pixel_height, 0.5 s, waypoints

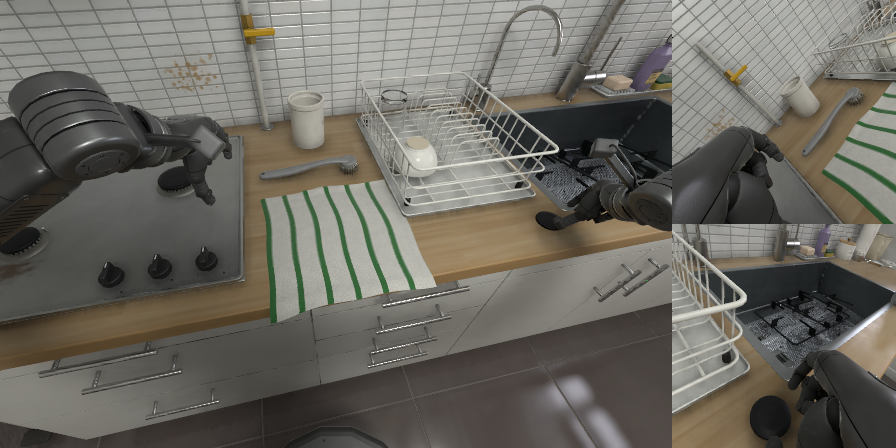R 465 440 429, -27 91 30, 74 0 67, 35, tips 15 12 111, 15 81 112, 6 44 74, -10 40 66, -22 39 60. L -191 301 384, 3 97 24, -14 24 -96, 52, tips 15 -1 125, 15 -93 125, 6 -43 74, -10 -40 66, -22 -39 60. Base. Head 0 45. Camera 654, 0 74 67, 100 0 0

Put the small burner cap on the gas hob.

R548217188500499499499t499501500i500500500m500500499r500500500l500500500 L217173353500500500499t500500500i500501500m500500499r500500500l500500500 B500500500
